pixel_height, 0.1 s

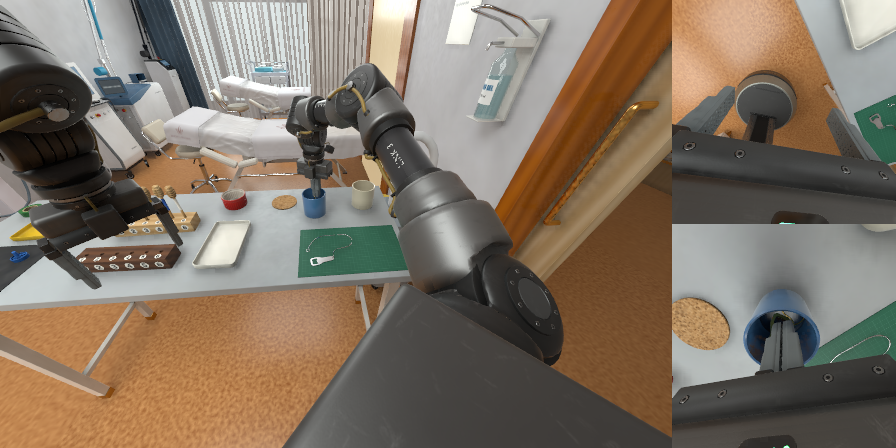R -70 424 692, 0 100 0, 92 0 -38, 1. L -335 284 256, 0 100 0, 64 0 76, 110. Camera 507, 0 64 77, 100 0 0

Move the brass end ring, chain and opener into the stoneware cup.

R316197058500500500499 L137257223
